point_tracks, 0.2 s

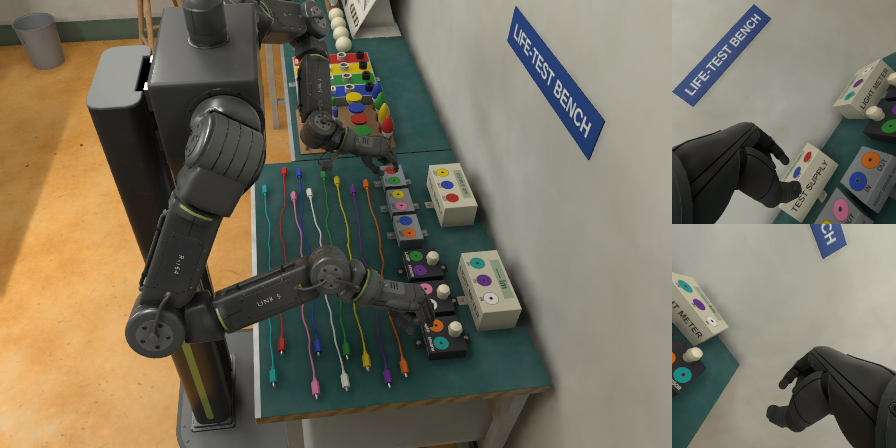R 148 179 1006, 41 81 42, 91 -35 -21, 13, tips 12 21 104, 13 57 105, 5 36 62, -8 34 55, -18 33 50. L 126 -129 1371, 49 55 68, -87 21 45, 13, tips 13 -21 104, 13 -57 105, 5 -37 63, -8 -34 56, -18 -33 50. Base. Camera 1050, 0 -70 -71
0: (394.1, 271.3, 0.956)
1: (409.8, 326.9, 1.009)
2: (427.5, 321.1, 1.002)
3: (0.012, 0.021, 0.104)
4: (0.013, 0.057, 0.105)
5: (0.005, 0.036, 0.062)
6: (-0.008, 0.034, 0.055)
7: (-0.018, 0.033, 0.050)
10: (364.6, 137.0, 1.290)
11: (380.8, 171.2, 1.378)
12: (393.3, 167.7, 1.363)
13: (0.013, -0.021, 0.104)
14: (0.013, -0.057, 0.105)
15: (0.005, -0.037, 0.063)
16: (-0.008, -0.034, 0.056)
17: (-0.018, -0.033, 0.050)
base: (0.000, 0.000, 0.000)

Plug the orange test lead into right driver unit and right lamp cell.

0: (394.8, 272.5, 0.992)
1: (406.4, 330.3, 1.036)
2: (423.9, 325.2, 1.031)
5: (0.005, 0.037, 0.062)
10: (357.4, 153.5, 1.328)
11: (370.6, 180.7, 1.428)
12: (382.9, 177.9, 1.415)
13: (0.012, -0.021, 0.104)
14: (0.012, -0.057, 0.105)
15: (0.006, -0.037, 0.062)
16: (-0.009, -0.034, 0.055)
17: (-0.018, -0.033, 0.051)
